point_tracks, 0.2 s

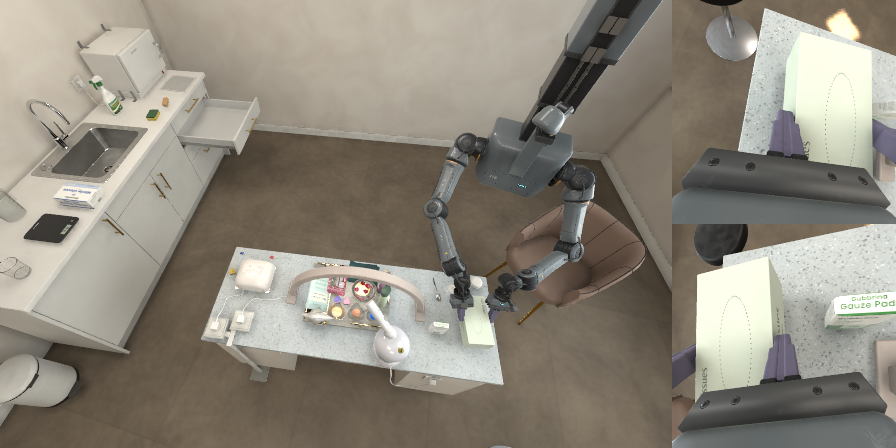R 597 446 1428, 13 92 36, -99 10 10, 0. L 735 453 1423, -19 91 37, -98 -20 -2, 0. Base. Camera 2246, 0 -58 -82
0: (460.6, 295.4, 1.384)
1: (462.1, 316.3, 1.427)
2: (457.8, 316.6, 1.429)
10: (499.4, 297.6, 1.379)
11: (487.4, 317.7, 1.423)
12: (491.4, 318.5, 1.424)
base: (0.000, 0.000, 0.000)

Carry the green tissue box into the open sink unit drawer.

0: (458.1, 293.6, 1.378)
1: (461.7, 313.7, 1.422)
2: (457.5, 314.6, 1.423)
10: (494.1, 291.1, 1.386)
11: (483.9, 312.0, 1.428)
12: (487.9, 312.4, 1.430)
